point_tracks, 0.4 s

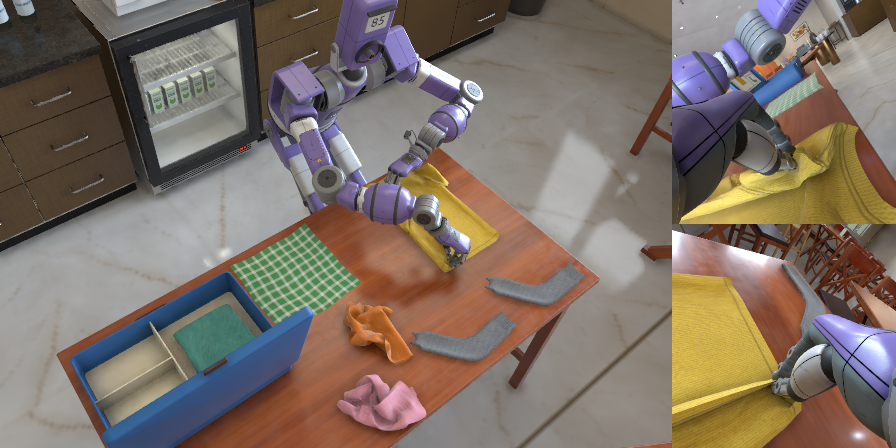R 354 101 1835, -1 65 76, 95 23 -19, 0, tips 15 37 125, 20 49 125, 4 47 126, -13 47 122. L 173 -112 1990, -34 82 45, 59 -19 79, 0, tips 15 -38 126, 22 -53 126, 4 -52 127, -13 -47 122. Base. Camera 1486, 3 -64 -77
0: (458.8, 231.1, 1.743)
1: (449.1, 255.6, 1.837)
2: (455.6, 257.2, 1.833)
3: (0.015, 0.037, 0.125)
4: (0.020, 0.049, 0.125)
5: (0.004, 0.047, 0.126)
6: (-0.013, 0.047, 0.122)
10: (402.0, 156.8, 1.935)
11: (389.4, 188.4, 1.998)
12: (386.3, 189.3, 1.982)
13: (0.015, -0.038, 0.126)
14: (0.022, -0.053, 0.126)
15: (0.004, -0.052, 0.127)
16: (-0.013, -0.047, 0.122)
base: (0.000, 0.000, 0.000)

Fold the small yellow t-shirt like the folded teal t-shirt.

0: (458.5, 231.9, 1.745)
1: (448.8, 256.4, 1.838)
2: (455.3, 258.0, 1.834)
3: (0.016, 0.053, 0.120)
4: (0.020, 0.040, 0.122)
5: (0.004, 0.044, 0.124)
10: (400.0, 159.2, 1.935)
11: (387.7, 190.5, 1.999)
12: (384.5, 191.5, 1.984)
13: (0.016, -0.055, 0.120)
14: (0.021, -0.044, 0.123)
15: (0.005, -0.045, 0.124)
